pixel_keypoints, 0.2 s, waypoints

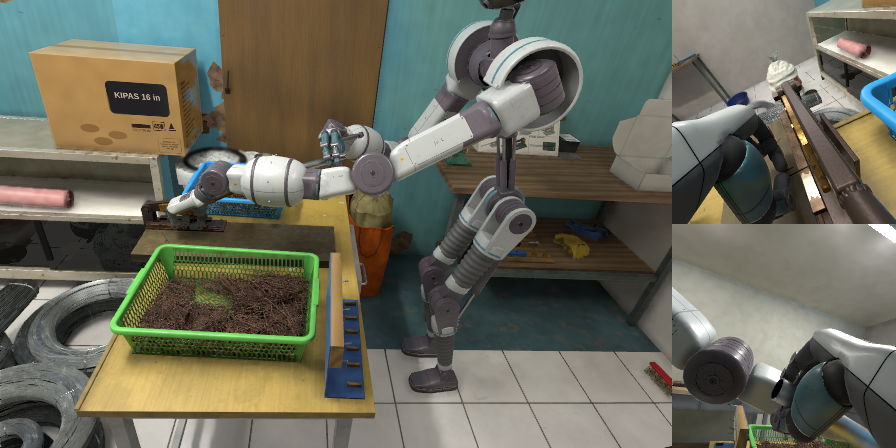R 1 -182 1287, 11 87 -48, -27 -44 -86, 24, tips 21 36 153, 30 80 154, 6 81 154. L -476 18 1353, -10 76 65, 99 3 12, 0, tips 24 -44 133, 28 -67 135, 9 -55 82. Base. Camera 816, 8 -85 -53

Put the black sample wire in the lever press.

R495364499500413495498405505t500504499m500500500 L348463507358506507348506506t500498499i500504498m500500500 B500500500
